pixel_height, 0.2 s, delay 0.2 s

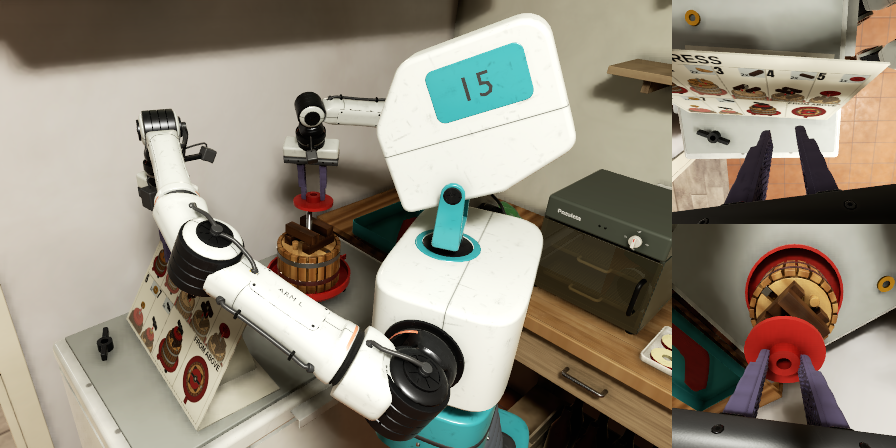R -38 559 1202, 3 94 33, -100 1 8, 37. L -285 536 837, 1 100 0, 76 -1 -65, 30. Base. Camera 861, 2 47 88, 100 -4 0

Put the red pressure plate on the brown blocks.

R309195292501496500491 L177258325500500500500 B500500500
